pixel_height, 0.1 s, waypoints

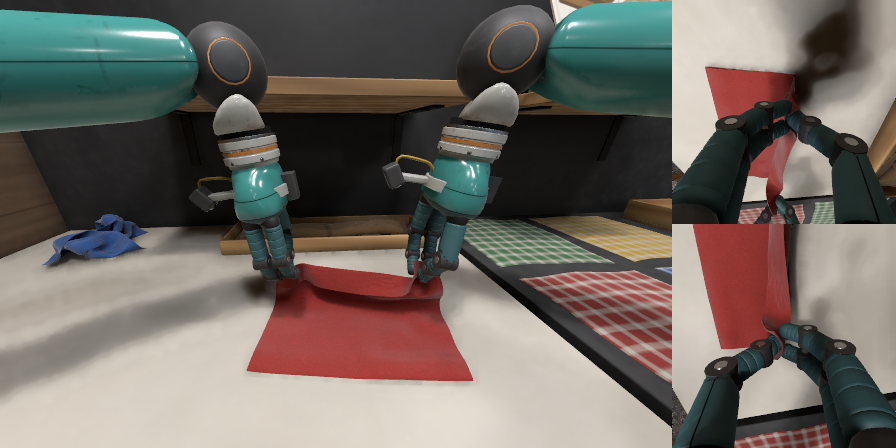R 119 169 260, -14 99 6, 3 -5 100, 0, tips 0 -8 145, 12 4 147, -12 2 147. L -71 177 266, 14 99 5, 2 -6 100, 0, tips 0 11 145, 12 0 146, -12 -1 146. Base. Head -5 22. Camera 250, 0 38 93, 100 0 0

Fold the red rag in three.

R416261071500500500501t500526485i500479489m500480489 L289263065504500500501t500476487i500518490m500519489 B500500500 E502501
